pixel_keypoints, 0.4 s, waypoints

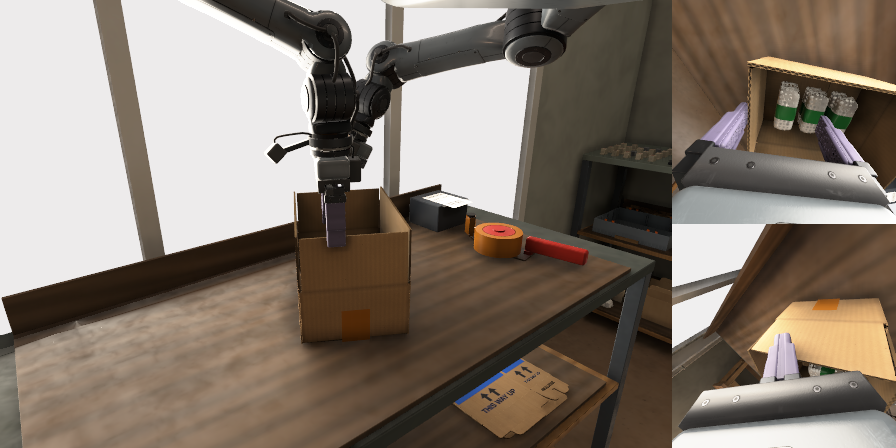R -20 -72 956, -43 89 13, 89 40 23, 0. L -5 5 745, 3 94 35, -10 -35 93, 94. Base. Camera 1325, -3 -94 -35

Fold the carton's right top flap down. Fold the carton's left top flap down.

R515385451484462454494468454 L494397557 B500500500
